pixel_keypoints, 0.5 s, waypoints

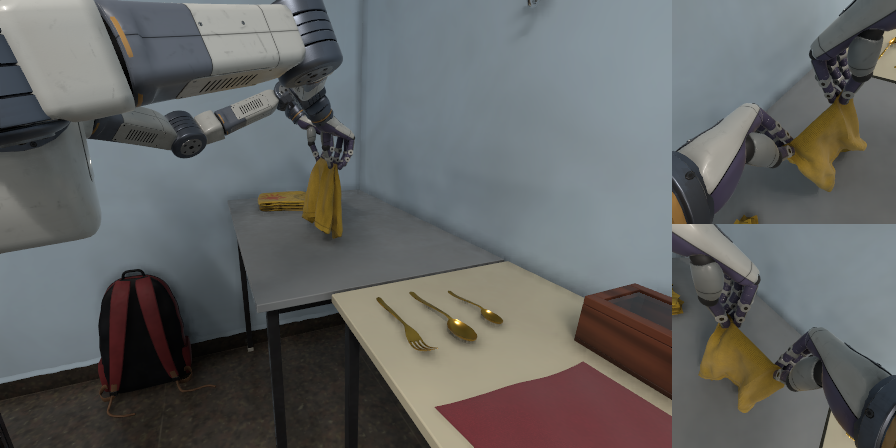R -6 -169 945, -6 89 45, 79 -24 56, 0, tips 16 38 125, 21 54 127, 4 53 126, -13 47 122, -27 49 109. L -45 -203 1056, 5 99 14, -100 5 -1, 0, tips 16 -38 125, 21 -54 127, 3 -52 126, -13 -47 121, -28 -49 109. Camera 1142, 0 -95 -31

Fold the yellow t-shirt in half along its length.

R493353499491419504495417499t503533484i499479491m501490494r500500500l499500500 L477351501479410502483410502t503468485i498521490m502509494r500499501l500500500
